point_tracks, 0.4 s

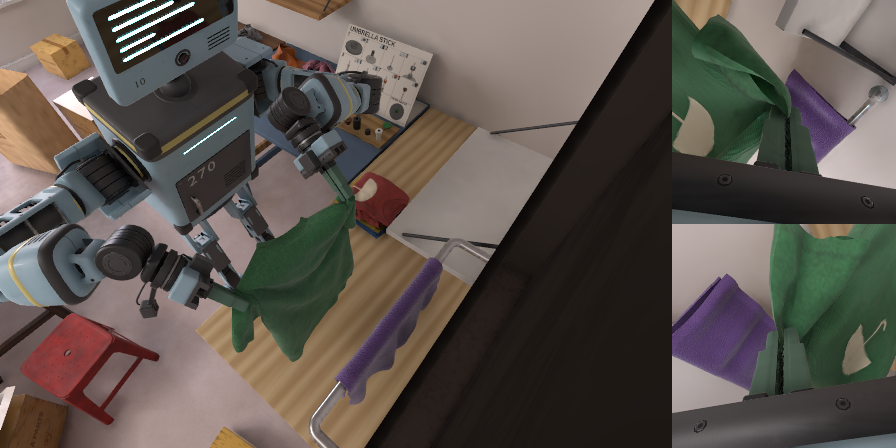R -173 144 676, 80 47 36, -31 -18 93, 3. L 20 -64 782, 56 82 8, 58 -33 -74, 2. Base. Camera 1854, -4 -58 -81
0: (177.3, 274.1, 0.633)
1: (240.7, 304.6, 0.666)
2: (239.8, 299.7, 0.687)
10: (312.2, 144.9, 0.772)
11: (347.9, 190.6, 0.773)
12: (341.5, 194.7, 0.790)
base: (0.000, 0.000, 0.000)

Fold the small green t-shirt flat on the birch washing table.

0: (174.5, 262.4, 0.627)
1: (235.3, 300.4, 0.647)
2: (235.1, 296.6, 0.671)
10: (313.0, 149.7, 0.779)
11: (349.1, 194.3, 0.780)
12: (343.5, 198.1, 0.795)
